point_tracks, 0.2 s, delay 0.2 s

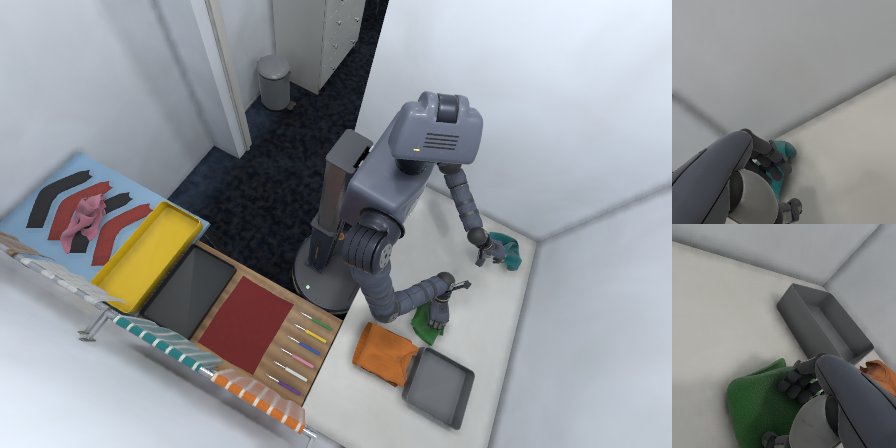R 423 391 1282, -11 40 91, 13 91 -39, 49, tips 15 15 124, 21 79 125, 4 79 125, -13 80 121, -28 82 109. L 680 158 1325, 13 42 90, -97 -14 21, 28, tips 15 -25 125, 21 -69 125, 4 -68 125, -12 -68 122, -27 -71 109. Base. Camera 2085, 12 -37 -92
0: (446.4, 310.5, 1.173)
1: (431.8, 306.0, 1.296)
2: (435.9, 322.7, 1.269)
3: (0.015, 0.015, 0.124)
4: (0.021, 0.079, 0.125)
5: (0.004, 0.079, 0.125)
6: (-0.013, 0.080, 0.121)
7: (-0.028, 0.082, 0.109)
10: (498.3, 249.3, 1.218)
11: (482.8, 257.8, 1.330)
12: (494.6, 259.6, 1.320)
13: (0.015, -0.025, 0.125)
14: (0.021, -0.069, 0.125)
15: (0.004, -0.068, 0.125)
16: (-0.012, -0.068, 0.122)
17: (-0.027, -0.071, 0.109)
base: (0.000, 0.000, 0.000)

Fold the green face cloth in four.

0: (446.2, 310.2, 1.175)
1: (431.5, 305.4, 1.298)
2: (435.8, 322.6, 1.271)
3: (0.014, 0.013, 0.124)
4: (0.020, 0.080, 0.126)
5: (0.005, 0.079, 0.126)
7: (-0.027, 0.082, 0.110)
10: (498.3, 249.4, 1.218)
11: (482.9, 257.9, 1.330)
12: (494.6, 259.7, 1.320)
13: (0.015, -0.025, 0.124)
14: (0.021, -0.068, 0.125)
16: (-0.013, -0.068, 0.122)
17: (-0.028, -0.070, 0.109)
